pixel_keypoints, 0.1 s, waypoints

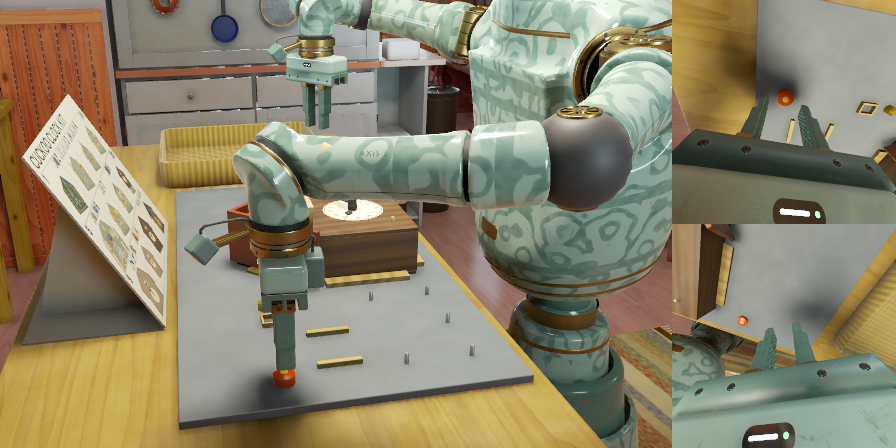R -35 -192 1318, 0 93 37, -76 -24 60, 23. L -58 137 791, 1 93 36, -13 -36 92, 42. Base. Camera 475, -1 -93 -36

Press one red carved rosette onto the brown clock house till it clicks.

R479248501489348500472343501 L444568517445690515449734516 B500500500
